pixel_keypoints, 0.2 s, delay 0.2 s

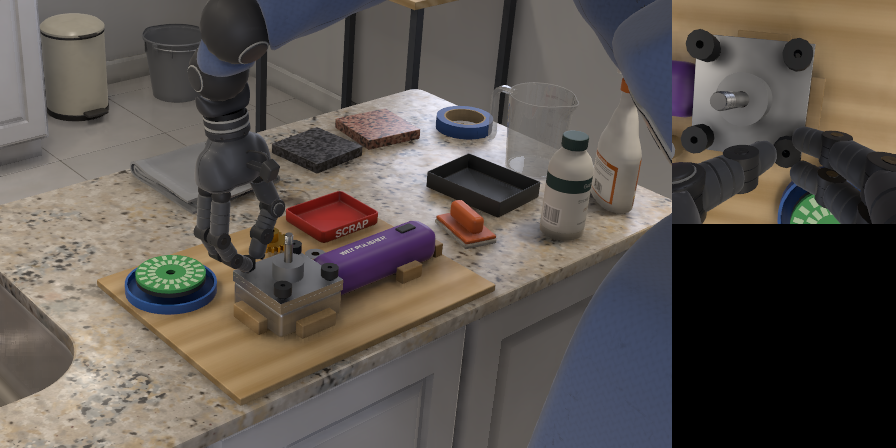R -124 37 1552, 10 88 46, -73 38 -57, 11, tips 0 -18 177, 15 16 178, -15 16 179. Base. Camera 1784, 4 -88 -47

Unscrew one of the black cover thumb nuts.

R396423502409534503407548499t500501500i500499500m500500500 B500500500
